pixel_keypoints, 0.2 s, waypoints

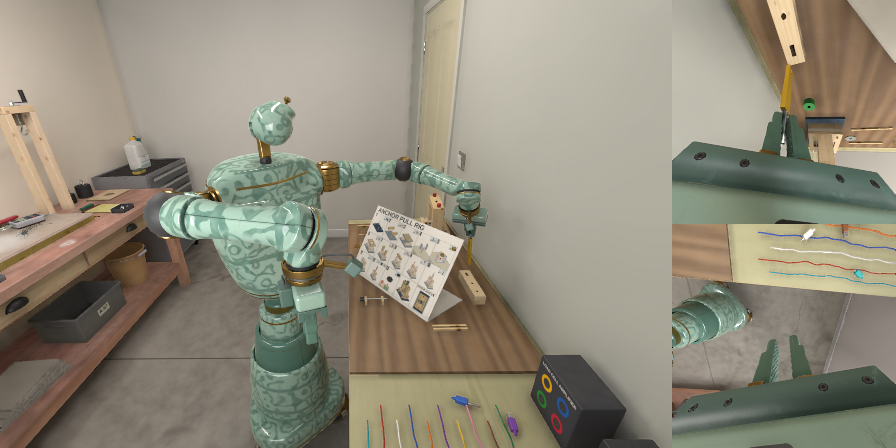R -47 197 570, 5 91 41, 28 39 -88, 17. L 509 32 1180, 33 65 69, -83 -15 54, 9. Base. Camera 765, -5 -91 -41

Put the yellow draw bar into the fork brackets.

R468576501472648501476668501 L623464535626494528631495532 B500500500
